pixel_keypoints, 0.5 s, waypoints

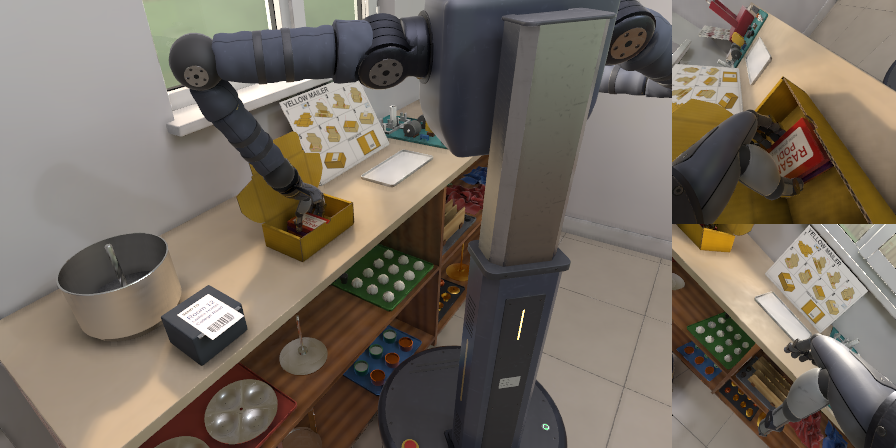R 514 -260 1331, -1 83 55, -91 -23 33, 96, tips 15 -12 123, 21 106 124, 4 106 125, -12 106 122, -28 102 103. L -74 -9 1189, -9 77 63, -62 45 -64, 65, tips 15 -9 125, 21 -88 126, 4 -89 126, -12 -84 121, -27 -85 109. Base. Camera 1433, -8 -85 -52

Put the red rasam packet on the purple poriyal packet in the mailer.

R675314500t500500500i500500500m500500500r500500500l500502499 L475439501461506498483483502t500504500i500496500m500497500r500496500l500496500 B500500500
